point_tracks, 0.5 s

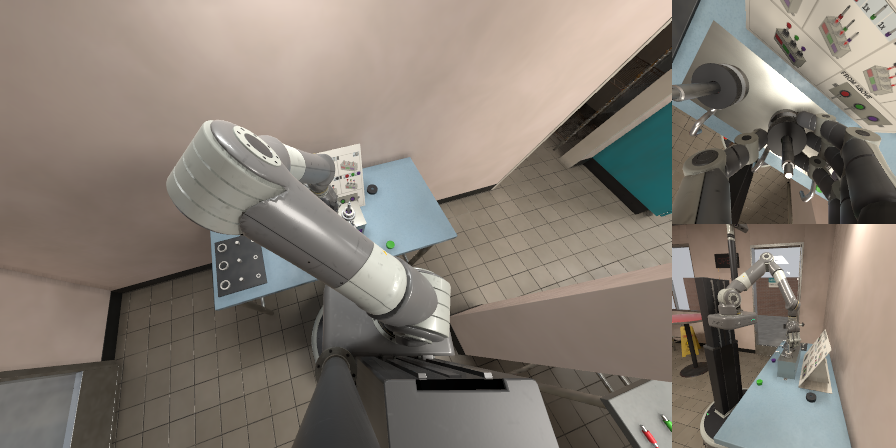R -55 -29 882, 0 45 89, 61 -71 36, 48, tips 0 -33 176, 30 24 177, 0 38 179, -30 24 176. Base. Head 0 63. Camera 944, 0 -45 -89
0: (319.3, 199.0, 0.775)
1: (315.6, 221.7, 0.870)
2: (326.5, 209.7, 0.894)
3: (0.000, -0.033, 0.176)
4: (0.030, 0.024, 0.177)
5: (0.000, 0.038, 0.179)
6: (-0.030, 0.024, 0.176)
base: (0.000, 0.000, 0.000)
head: (-0.008, 1.102)

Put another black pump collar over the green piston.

0: (318.6, 198.5, 0.777)
1: (314.2, 213.9, 0.887)
2: (327.3, 216.4, 0.882)
3: (0.000, -0.027, 0.174)
5: (0.000, 0.028, 0.177)
6: (-0.030, 0.023, 0.176)
